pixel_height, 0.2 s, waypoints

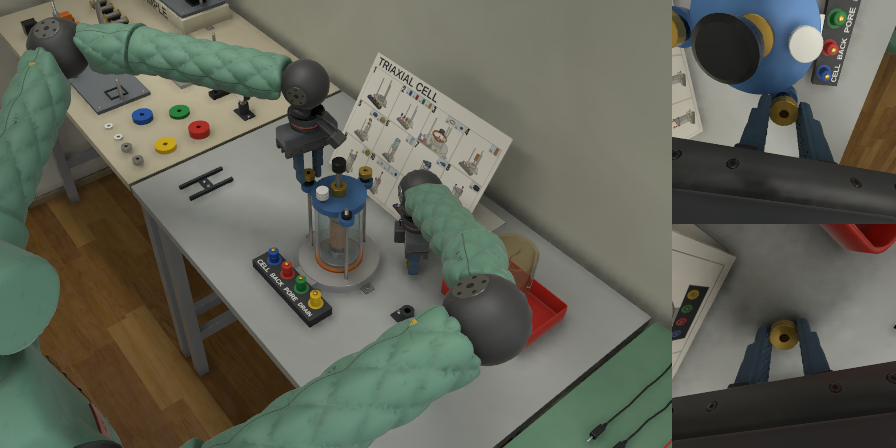R 160 1135 1017, 0 100 0, -4 0 -100, 27. L -59 920 1065, 0 100 0, -87 -1 -50, 27. Base. Camera 1151, 0 71 71, 100 1 0

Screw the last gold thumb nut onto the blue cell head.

R412262016499500500473 L308172230500552499491 B500500500
